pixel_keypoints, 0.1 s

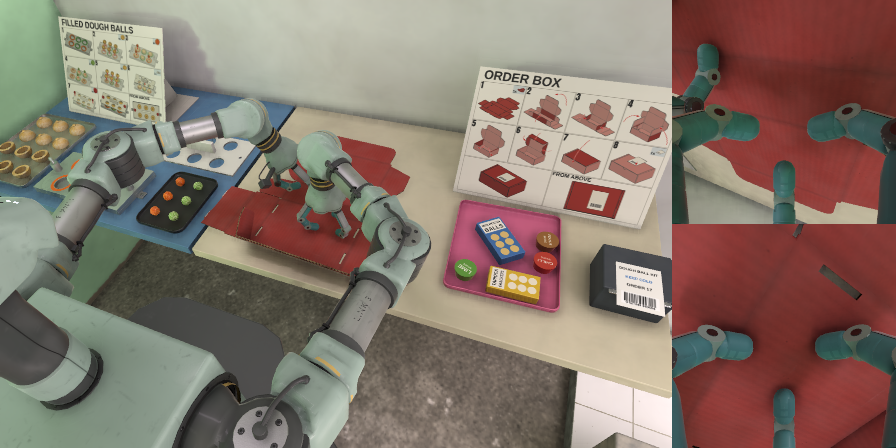R -15 4 1039, 8 64 76, -36 73 -58, 52, tips 0 -34 135, 30 17 134, -30 17 135. L -70 -106 1081, 52 53 67, -85 38 36, 40, tips 0 28 132, 25 -14 133, -24 -14 132. Base. Camera 1593, -8 -65 -76

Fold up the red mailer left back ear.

R489461516501489522487534506t500498501i519508507m481508506 L436375488452431490475416490t500500500i500500500m500500500 B500500500
